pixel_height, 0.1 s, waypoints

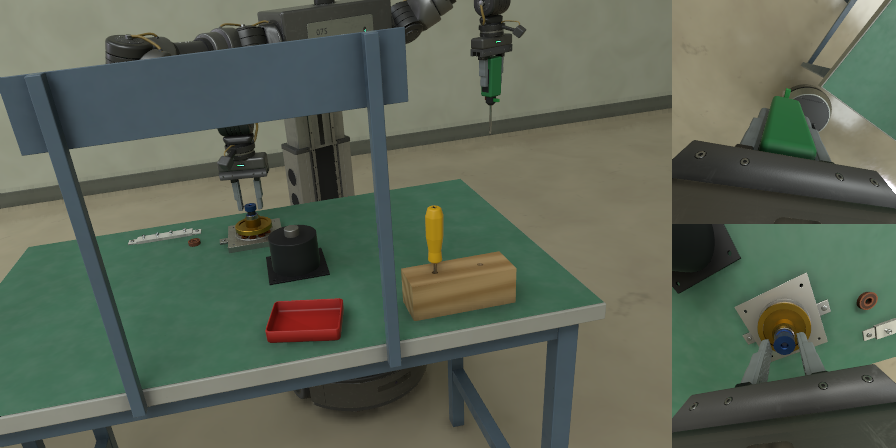R -258 487 1262, 0 100 0, -100 0 2, 36. L 405 321 1612, 0 100 0, -87 0 -50, 42. Base. Camera 575, -4 41 91, 99 10 0

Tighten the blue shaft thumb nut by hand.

R249203089500422500500 L490079255500500499488 B500500500
